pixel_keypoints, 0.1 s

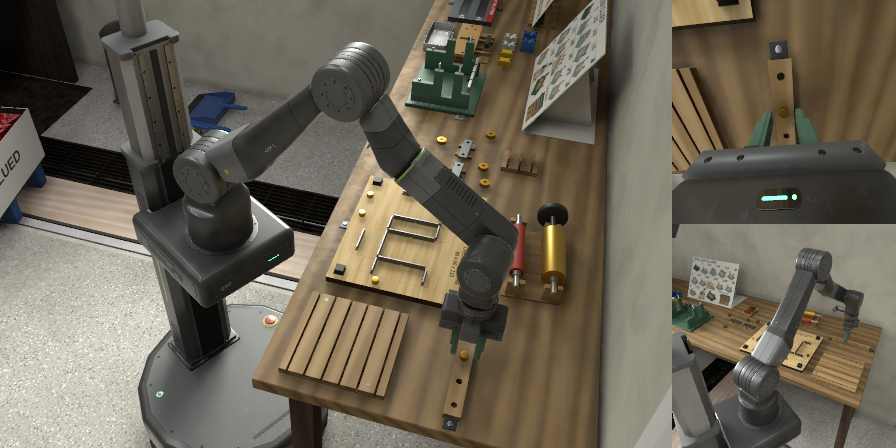R 242 233 1237, 0 73 68, 95 21 -22, 32. Base. Camera 1039, 0 -73 -68

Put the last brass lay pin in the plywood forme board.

R636629506613685505641695505 B500500500
